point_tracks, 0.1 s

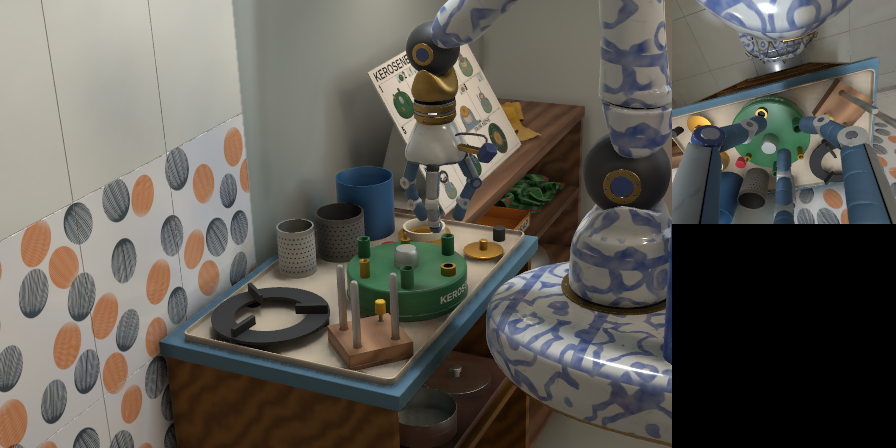R 150 -13 1646, 7 92 40, -95 18 -25, 42, tips 0 -30 147, 24 14 147, -24 14 147. Base. Camera 1610, -6 -92 -39
0: (434.8, 137.1, 1.598)
1: (456.7, 210.7, 1.654)
2: (417.8, 218.1, 1.638)
3: (0.000, -0.030, 0.147)
4: (0.024, 0.014, 0.147)
5: (-0.024, 0.014, 0.147)
base: (0.000, 0.000, 0.000)

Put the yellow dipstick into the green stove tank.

0: (408.5, 160.7, 1.592)
1: (422.0, 236.4, 1.641)
2: (399.5, 239.4, 1.636)
3: (0.000, -0.024, 0.145)
4: (0.013, 0.008, 0.142)
5: (-0.013, 0.008, 0.142)
